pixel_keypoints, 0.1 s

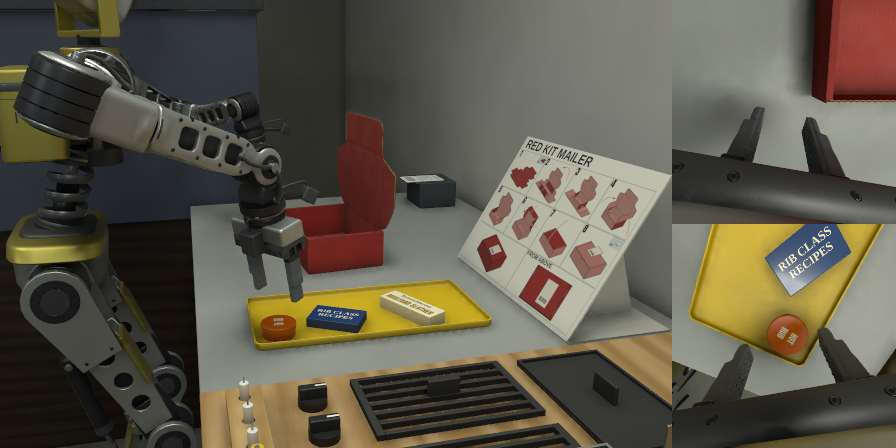R -93 101 998, 12 90 41, 77 18 -61, 71. L -170 -83 1528, 23 92 30, 10 28 -95, 42. Base. Camera 465, -1 -96 -28

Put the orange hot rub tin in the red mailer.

R429513505 L417378500
